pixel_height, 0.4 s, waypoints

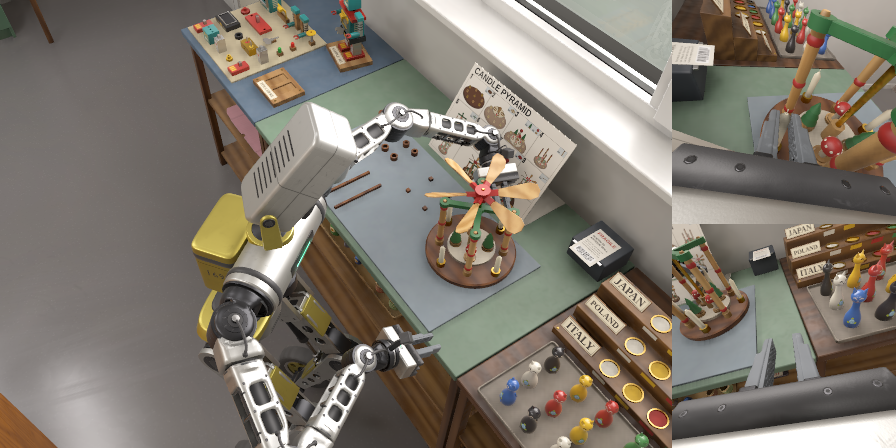R 168 1367 729, 81 42 41, 46 0 -89, 23. L 405 1390 1145, 16 43 -89, -98 0 -18, 13. Base. Camera 1508, -3 78 62, 100 4 0

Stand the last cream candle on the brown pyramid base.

L503210111500500500495 B500500500
